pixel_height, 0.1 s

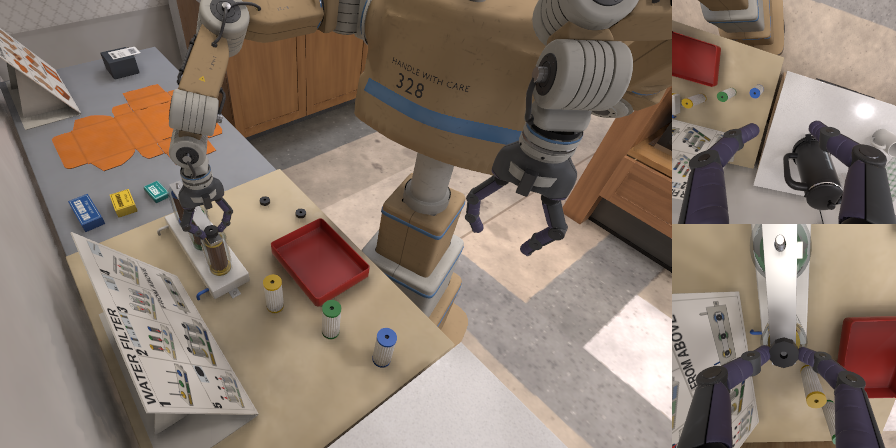R -258 713 651, 0 100 0, 84 0 54, 25, tips 0 -21 145, 0 21 146. L 249 425 393, 0 100 0, 83 0 -56, 54, tips 0 35 146, 0 -35 147. Base. Camera 888, 3 72 69, 100 -4 0

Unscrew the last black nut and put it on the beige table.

R210229176500445500485t500514494i500478490 L502234463500500500501t500500500i500500500 B500500500
